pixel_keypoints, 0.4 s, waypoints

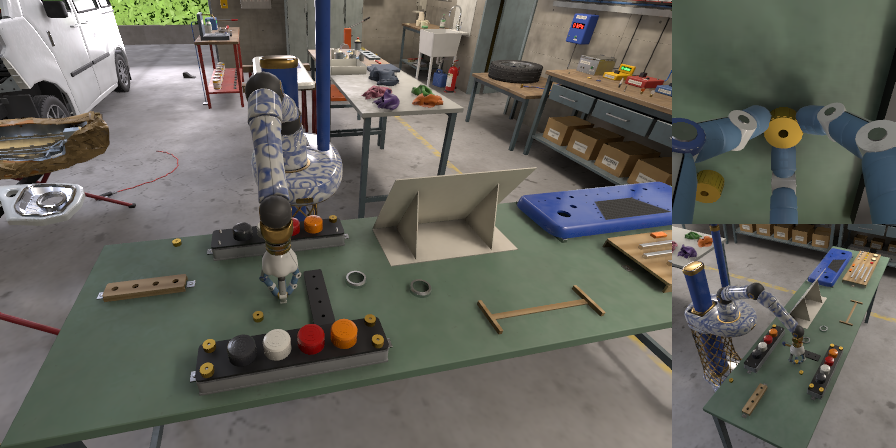R -140 182 942, -2 83 56, 95 19 -25, 19, tips 0 -19 146, 15 9 147, -15 8 146. Base. Camera 700, 1 -82 -57

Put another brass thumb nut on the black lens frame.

R447502467445558467454561472t500506497i492495496m507496496 B500500500
